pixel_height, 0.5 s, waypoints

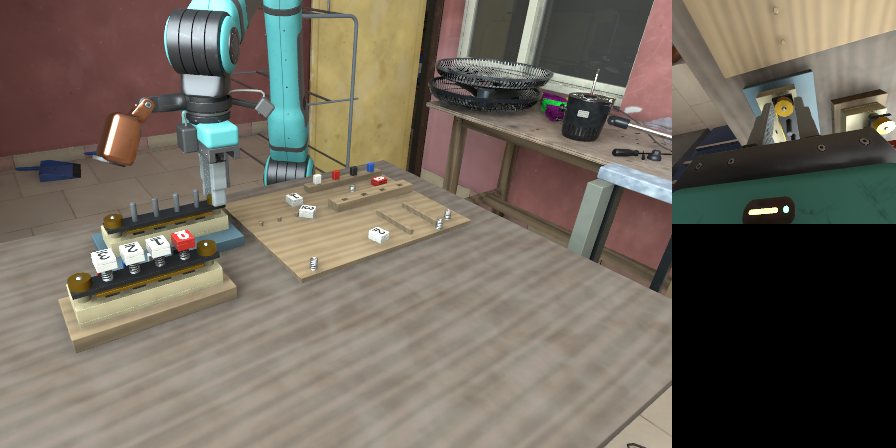R -176 324 699, 0 100 1, 55 1 -83, 29. Camera 402, 2 47 88, 100 -5 0

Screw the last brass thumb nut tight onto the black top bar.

R214193076499496500500
